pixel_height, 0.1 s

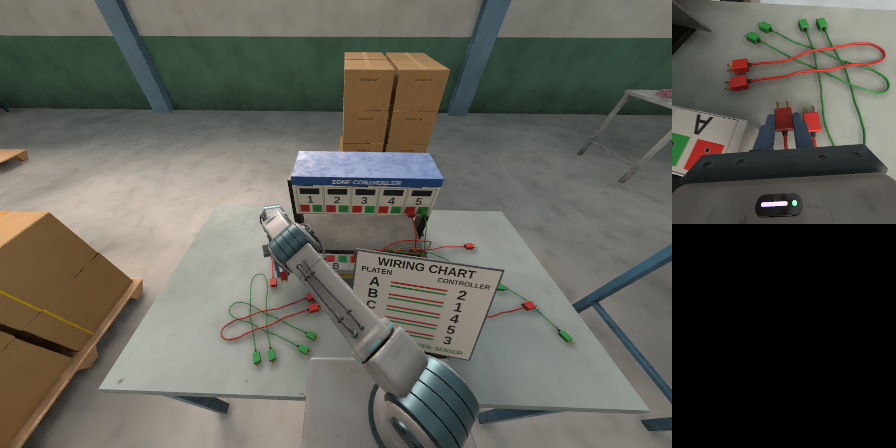R -197 722 468, 17 70 -69, -97 0 -25, 24. Base. Camera 766, 0 70 71, 100 0 0

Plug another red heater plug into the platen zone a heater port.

R282270060500500500476 B500500500
